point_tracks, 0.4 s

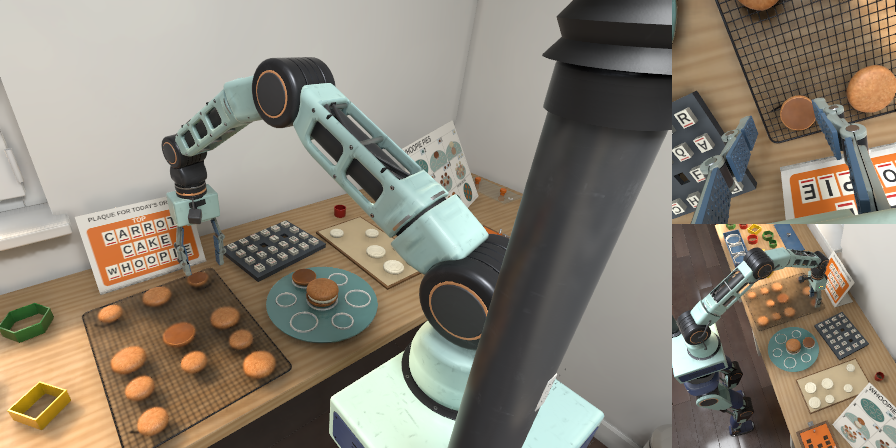R -319 89 946, -3 86 50, -81 27 -52, 66. Base. Camera 647, 3 -86 -50
0: (194.9, 216.4, 0.885)
1: (219.5, 254.4, 0.968)
2: (184.0, 265.9, 0.924)
base: (0.000, 0.000, 0.000)

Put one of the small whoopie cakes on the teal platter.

0: (186.8, 222.0, 0.891)
1: (211.5, 259.2, 0.975)
2: (175.9, 270.9, 0.929)
